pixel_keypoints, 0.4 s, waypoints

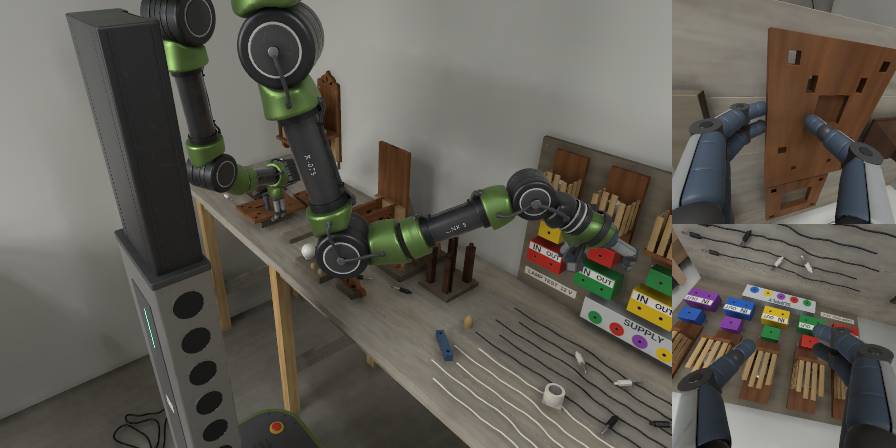R 507 73 965, 55 53 65, -73 -9 68, 63, tips 0 -41 145, 12 39 146, -12 39 146. L -225 -43 1796, -13 73 67, -57 -61 55, 40, tips 0 32 145, 12 -25 146, -12 -26 146. Base. Camera 1711, -3 -87 -50

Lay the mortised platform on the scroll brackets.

R749506500789560498739551502t500500501i500501501m500501501 L461426465454462465461473469t500469488i500522493m500523492 B500500500
